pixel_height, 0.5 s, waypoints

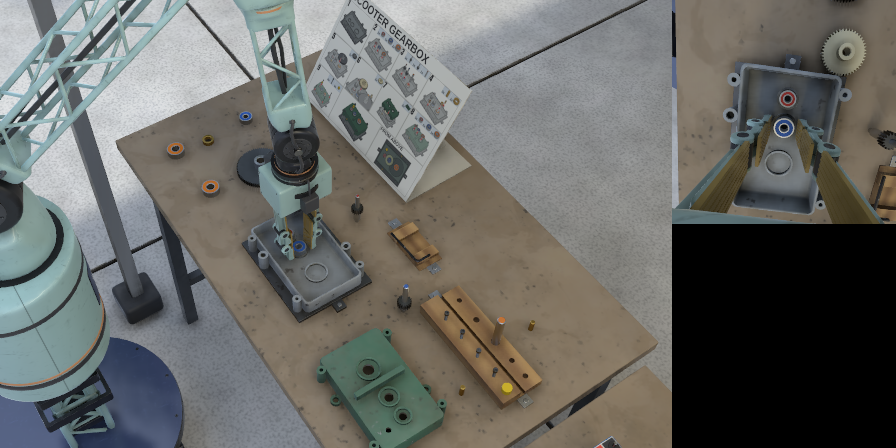R -77 1499 1088, 0 100 0, 84 0 55, 41. Camera 1547, 0 80 60, 100 0 0

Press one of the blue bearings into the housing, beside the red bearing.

R298239056500500500501
